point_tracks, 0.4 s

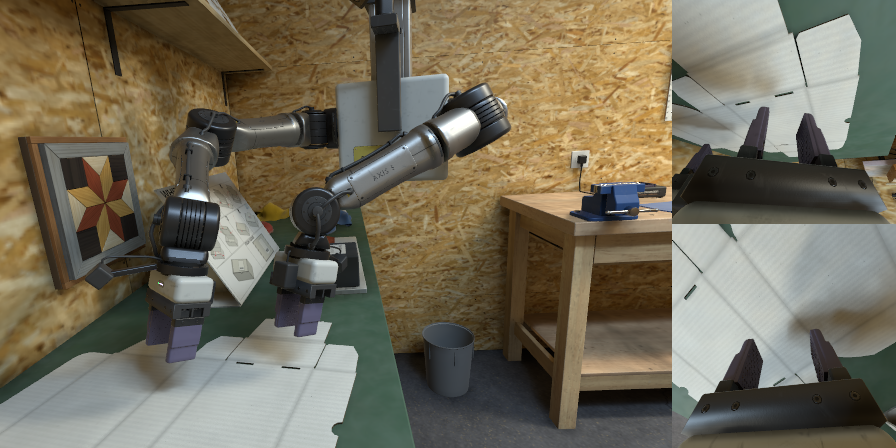R -237 171 523, -16 99 0, -73 -11 67, 60. L -62 152 561, -16 99 0, 73 11 -68, 36. Base. Camera 343, -6 -97 -22
0: (183.1, 259.5, 0.523)
1: (182.3, 352.0, 0.496)
2: (158.6, 333.4, 0.550)
10: (307.3, 244.8, 0.562)
11: (307.3, 327.4, 0.542)
12: (283.5, 316.6, 0.580)
base: (0.000, 0.000, 0.000)

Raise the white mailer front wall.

0: (188.6, 293.7, 0.537)
1: (187.8, 385.6, 0.509)
2: (164.6, 364.0, 0.564)
10: (309.3, 276.9, 0.575)
11: (309.4, 358.7, 0.555)
12: (286.0, 346.0, 0.594)
